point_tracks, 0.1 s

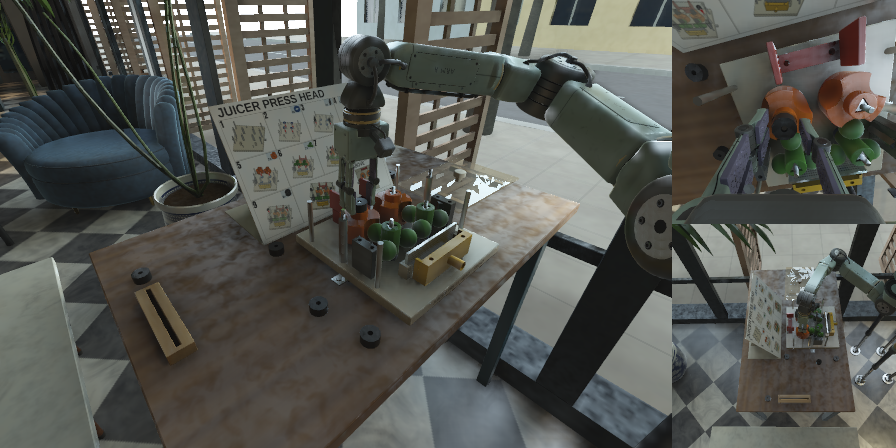R 46 -49 645, 1 84 54, 88 -26 39, 39. Base. Camera 422, -1 -84 -54
0: (360.0, 137.8, 0.581)
1: (345.1, 201.4, 0.634)
2: (370.8, 194.4, 0.657)
base: (0.000, 0.000, 0.000)

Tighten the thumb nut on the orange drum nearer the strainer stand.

0: (360.0, 137.7, 0.581)
1: (349.3, 200.1, 0.638)
2: (366.8, 195.4, 0.653)
